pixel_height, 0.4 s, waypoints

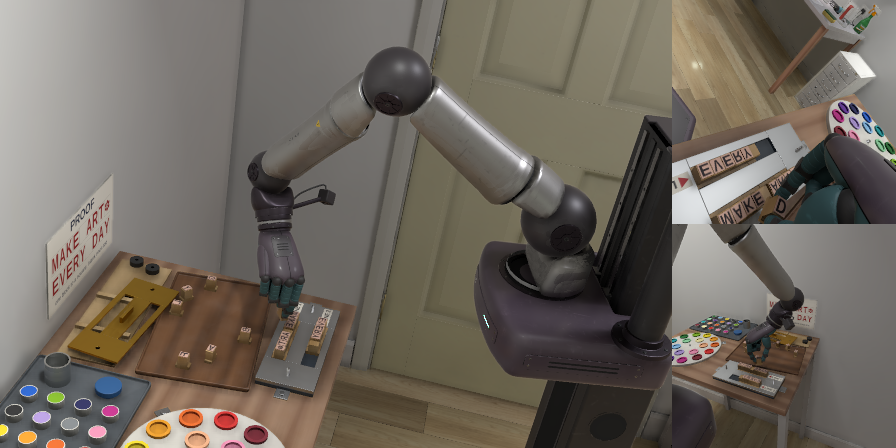R 42 937 1288, -1 100 0, 34 1 -94, 5, tips 15 32 125, 16 60 126, 7 45 65, -10 41 58, -22 41 52. Base. Camera 1005, 7 51 86, 99 -14 0

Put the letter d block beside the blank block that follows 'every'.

R306327066500409499495t501507498i502493498m500500500r501499501l501499500 B499500500
